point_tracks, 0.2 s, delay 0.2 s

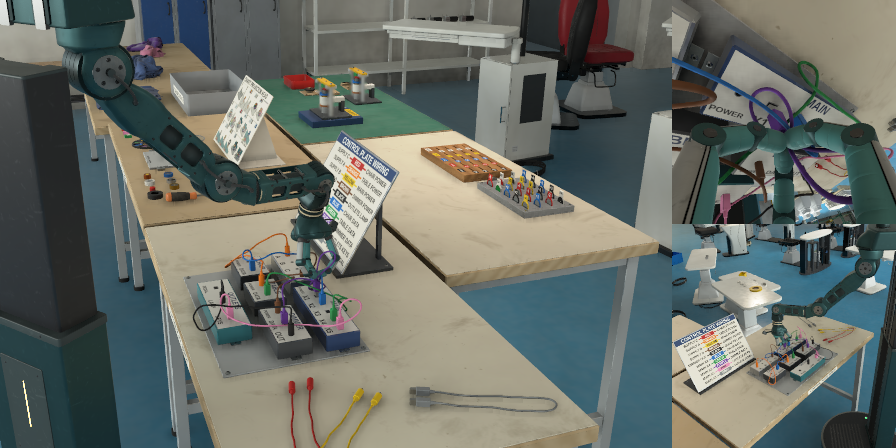R -47 129 1903, 11 99 -2, 40 -6 -91, 0, tips 0 -6 135, 8 5 138, -8 4 138. Base. Camera 1744, 0 -93 -37
0: (309.9, 227.0, 1.905)
1: (313.9, 277.0, 1.912)
2: (317.1, 276.9, 1.894)
3: (0.000, -0.006, 0.135)
4: (0.008, 0.005, 0.138)
5: (-0.008, 0.004, 0.138)
base: (0.000, 0.000, 0.000)

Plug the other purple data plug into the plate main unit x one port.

0: (309.9, 229.7, 1.908)
1: (313.9, 279.6, 1.915)
2: (317.1, 279.6, 1.897)
3: (0.000, 0.000, 0.130)
4: (-0.006, -0.003, 0.126)
5: (0.007, -0.005, 0.125)
